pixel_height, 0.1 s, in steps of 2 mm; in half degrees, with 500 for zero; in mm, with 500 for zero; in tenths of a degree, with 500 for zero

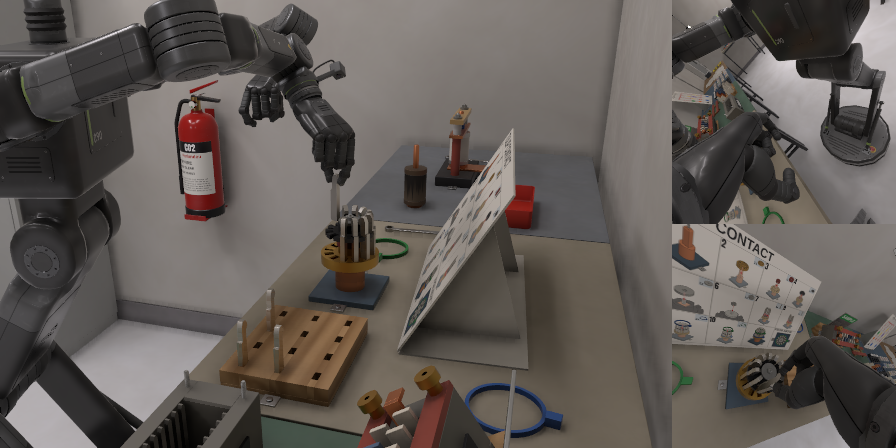R -5 318 1073, 1 100 -1, 66 -2 -75, 4, tips 15 34 124, 16 60 125, 7 45 63, -10 43 56, -22 42 51. L -154 278 1316, 0 100 0, 55 0 83, 30, tips 16 -16 107, 16 -78 108, 6 -43 74, -10 -40 66, -21 -39 59. Base. Camera 1430, 0 36 93, 100 1 0

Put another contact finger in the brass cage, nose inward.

R334177554500500500496t503518494i502484494m500499500r500500500l500500500 L263125576500500500501t500500500i500500500m500500499r500500500l500500500 B500500500
